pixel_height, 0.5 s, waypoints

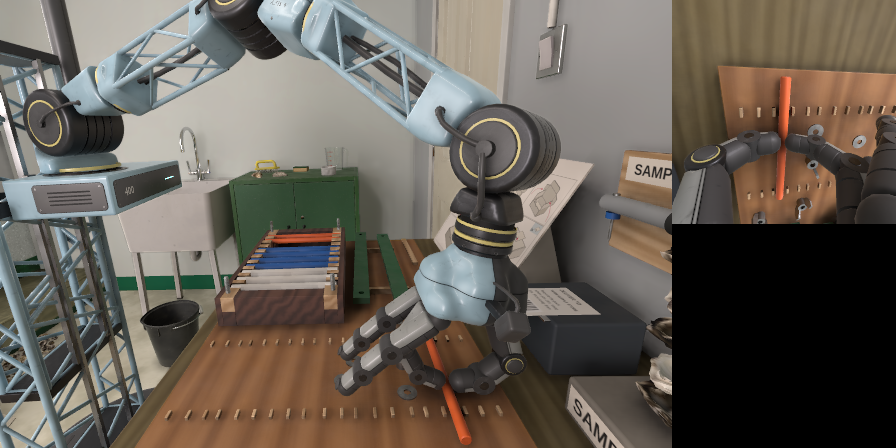R 116 303 351, -17 98 1, -98 -17 4, 4, tips 0 -16 158, 30 119 162, 0 11 160, -30 118 162. Camera 322, -1 27 96, 100 5 0

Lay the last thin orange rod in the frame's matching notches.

R444379025500500500496t500503498i500485510m500496498r500487509
